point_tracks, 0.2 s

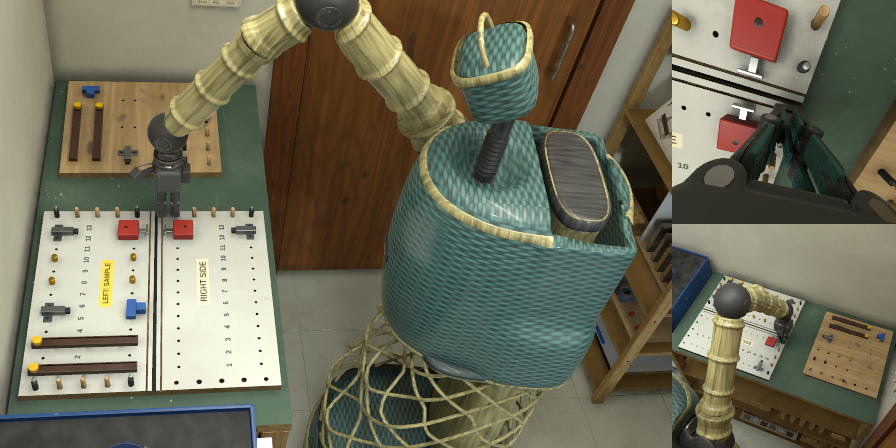R -392 -39 1938, -14 68 72, -13 -73 67, 10. Base. Camera 1472, 14 -68 -72
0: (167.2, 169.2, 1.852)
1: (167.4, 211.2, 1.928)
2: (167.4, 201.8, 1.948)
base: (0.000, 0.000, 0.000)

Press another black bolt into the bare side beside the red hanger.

0: (167.1, 170.2, 1.854)
1: (167.4, 210.5, 1.934)
2: (167.4, 204.3, 1.947)
